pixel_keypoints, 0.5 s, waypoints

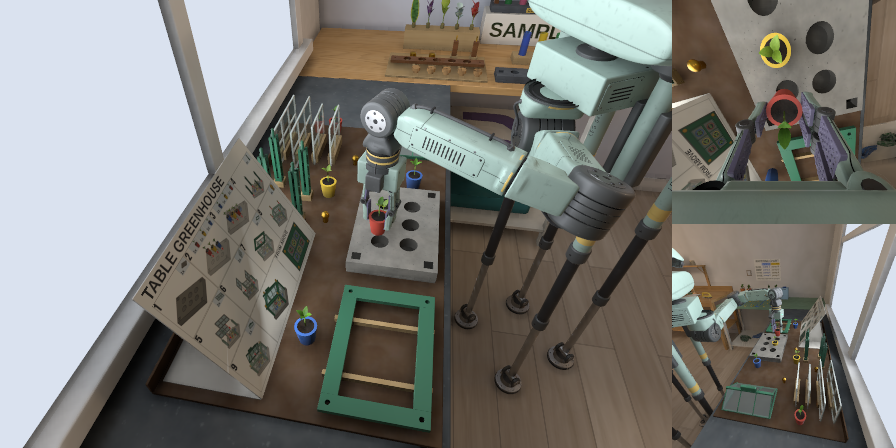R 93 -20 918, 2 72 69, 90 29 -33, 41. Base. Camera 750, -2 -72 -69

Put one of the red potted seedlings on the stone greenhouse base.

R547427511533487508554497512 B500500500
